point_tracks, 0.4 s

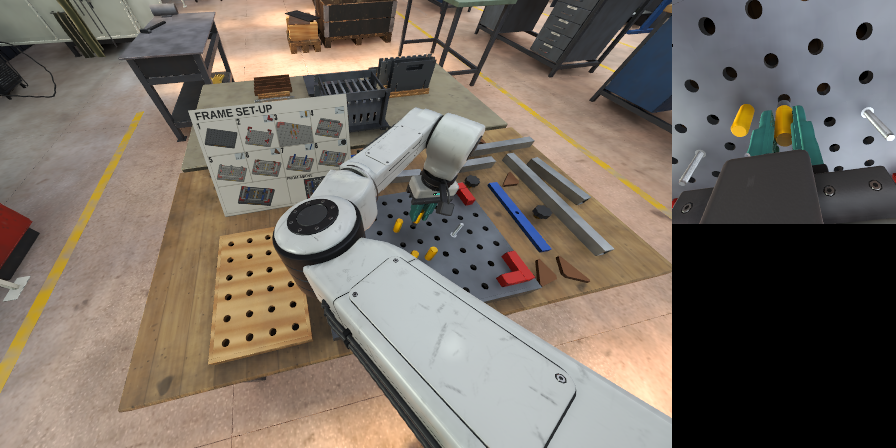R 220 -25 595, 0 57 82, 99 -9 6, 18. Base. Head -12 55. Camera 541, 0 -57 -82
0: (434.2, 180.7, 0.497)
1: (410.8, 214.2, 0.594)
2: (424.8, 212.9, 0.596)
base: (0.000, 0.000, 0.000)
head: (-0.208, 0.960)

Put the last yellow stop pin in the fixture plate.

0: (430.3, 188.3, 0.518)
1: (410.1, 219.3, 0.615)
2: (420.0, 218.4, 0.617)
head: (-0.206, 0.961)
